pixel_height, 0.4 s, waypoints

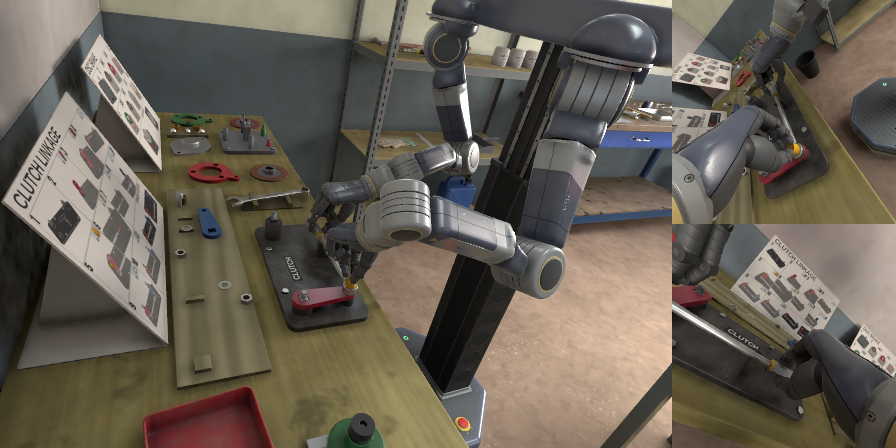R 33 484 775, -43 89 -16, -84 -45 -31, 4, tips 15 34 124, 15 61 126, 6 45 63, -10 42 56, -22 41 52. L 98 453 589, -3 100 3, 35 4 -93, 3, tips 15 -38 124, 24 -56 125, 6 -56 125, -10 -40 66, -22 -40 59. Base. Camera 527, 8 51 85, 99 -15 0

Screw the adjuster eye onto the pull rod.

R317228043489500531496t506539480i510457473m500500500r500500500l500500500 L351277064499500498507t500500500i499501501m501487506r500500500l501500500 B500500500
